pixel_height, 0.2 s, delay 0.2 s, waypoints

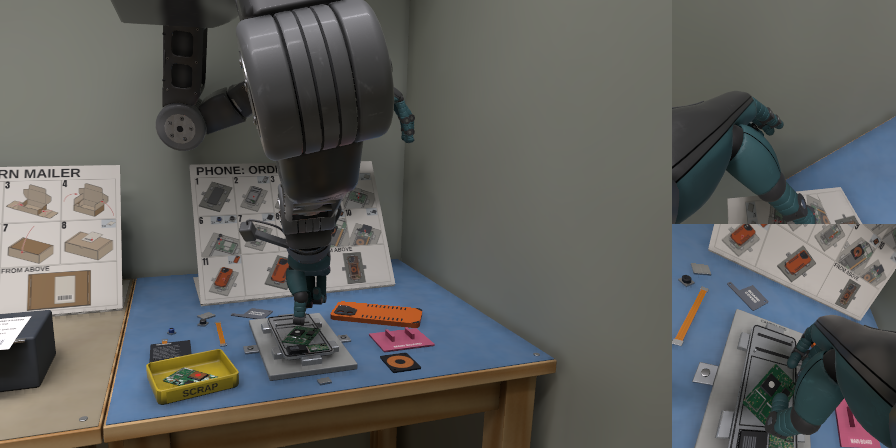R -53 323 801, -1 100 -8, 3 8 100, 21, tips 17 22 107, 17 72 107, 7 44 74, -10 40 66. L 99 39 1106, 0 100 0, -95 0 -30, 96, tips 15 12 123, 21 -106 124, 4 -106 125, -13 -107 122. Base. Camera 368, 0 20 98, 100 -1 0

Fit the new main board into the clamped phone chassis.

R301320045502464500501t500500500i500500500m500500500r500500500 L383136328 B500500500
